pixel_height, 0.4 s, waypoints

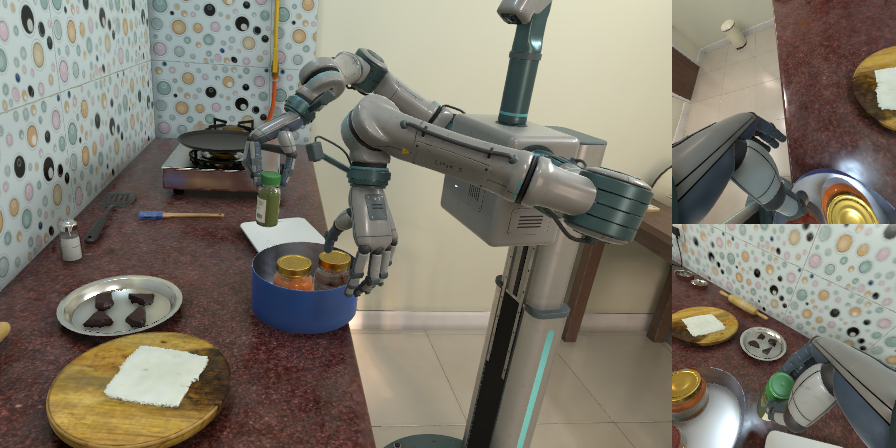R -107 294 933, 5 95 -30, -97 -2 -23, 32, tips 15 20 122, 21 68 123, 4 66 124, -12 59 119, -27 61 108. L 35 359 712, -33 90 29, -44 -42 79, 74, tips 15 -3 122, 21 -92 122, 4 -92 123, -13 -92 119, -28 -93 103. Camera 501, 3 37 93, 100 -7 0

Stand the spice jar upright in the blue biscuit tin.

R298193202501482499484t502518495i500489498m500495498r500500500l500500500 L340266142500500500501t500500500i500499500m500499500r500500500l500500500
